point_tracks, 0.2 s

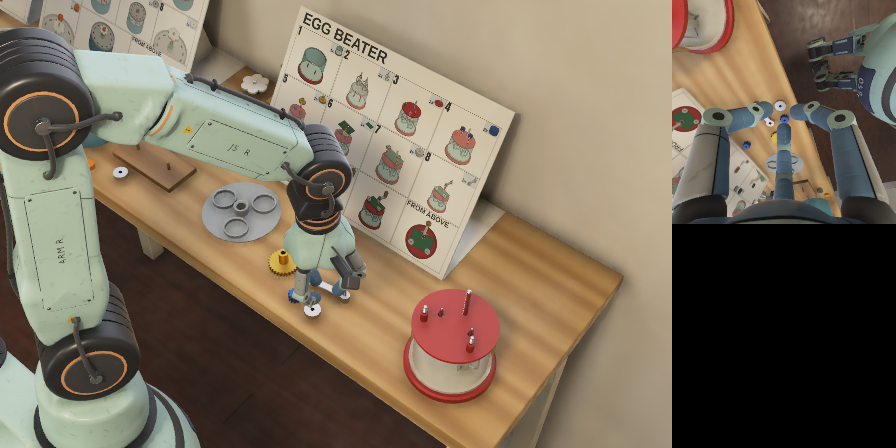R -21 91 1277, 1 65 76, -100 -2 3, 21, tips 0 -23 145, 14 8 144, -14 8 144. Base. Camera 1170, 0 -65 -76
0: (317.9, 232.4, 1.187)
1: (334.6, 287.0, 1.277)
2: (305.8, 286.5, 1.278)
3: (0.000, -0.023, 0.145)
4: (0.014, 0.008, 0.144)
5: (-0.014, 0.008, 0.144)
base: (0.000, 0.000, 0.000)

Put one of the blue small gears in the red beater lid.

0: (306.2, 227.9, 1.209)
1: (326.3, 281.0, 1.300)
2: (291.7, 281.0, 1.300)
3: (0.000, -0.024, 0.147)
4: (0.021, 0.012, 0.146)
5: (-0.022, 0.012, 0.146)
